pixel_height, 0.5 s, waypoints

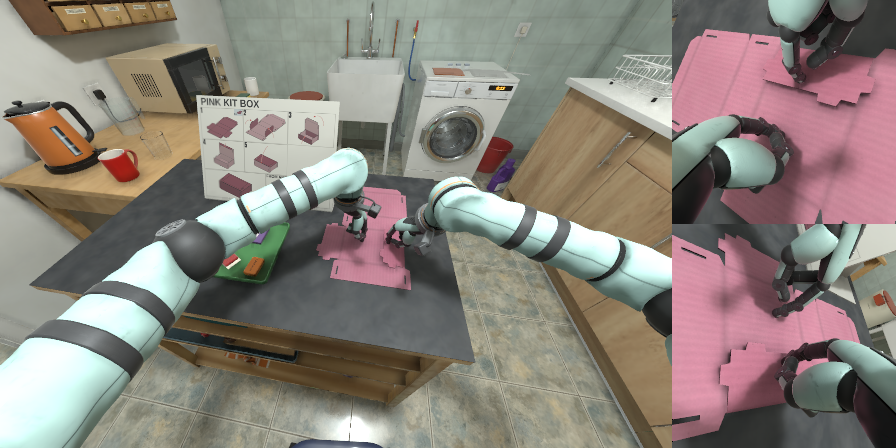R 164 439 343, 17 98 -10, -53 17 83, 0, tips 28 66 79, 23 89 103, 4 33 54. L 29 434 362, -27 87 -40, -49 -49 -72, 0, tips 28 -66 79, 24 -93 102, 4 -33 54. Base. Head 2 31. Camera 470, -1 71 70, 100 1 0

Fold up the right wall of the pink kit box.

R418242068483529499500t500499500i501503499m500500500 L348243032499500501501t500499500i500508503m500500500 B500500500
